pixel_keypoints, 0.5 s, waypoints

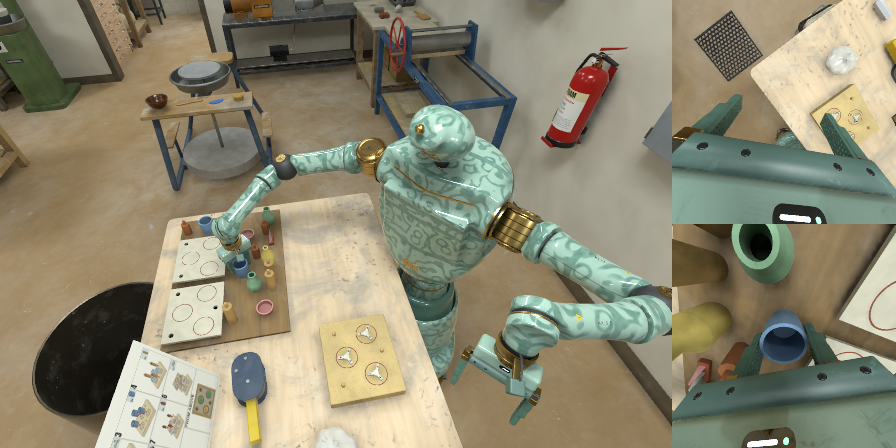R -354 156 1302, 3 70 71, -72 51 -47, 55. L 294 342 694, -19 85 49, -79 -43 44, 110. Base. Camera 1828, -3 -70 -72

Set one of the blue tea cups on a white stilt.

R395507435411536438396551440 L672695500 B500500500
